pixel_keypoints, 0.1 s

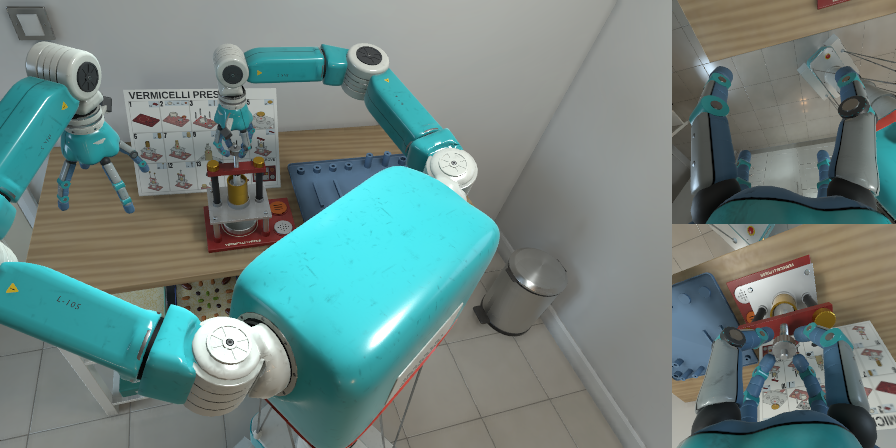R -243 -183 1070, -12 67 73, -70 -58 42, 34, tips 0 -24 123, 24 0 123, 0 24 123, -24 0 123. L -401 -69 770, -11 67 73, 67 -49 56, 126, tips 0 73 123, 73 0 123, 0 -73 123, -73 0 123. Base. Camera 973, 12 -67 -73

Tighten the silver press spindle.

R397322500408390508391383492t500504500i496500500m500496500r505500500 L250355500 B500500500
